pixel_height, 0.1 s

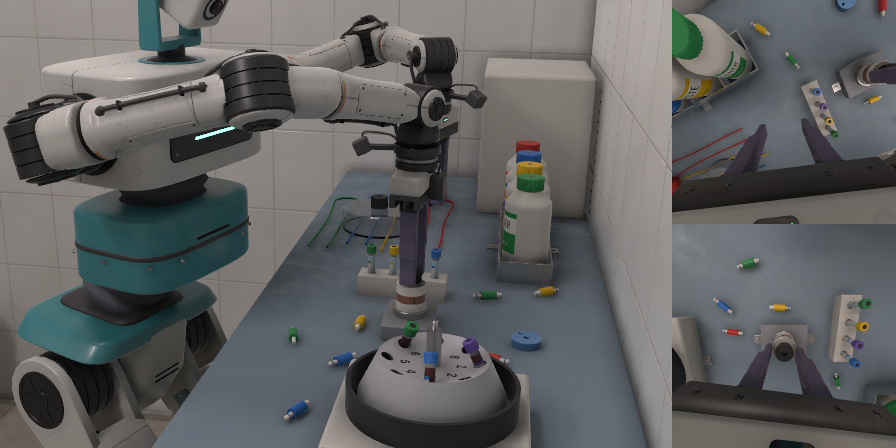R 122 493 1290, 0 100 0, 33 0 94, 44. L 169 448 1513, 0 100 0, -49 0 -87, 64. Base. Camera 589, 0 31 95, 100 -1 0

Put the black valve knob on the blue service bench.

R411270097500555500500 L428202141500500500500 B500500500
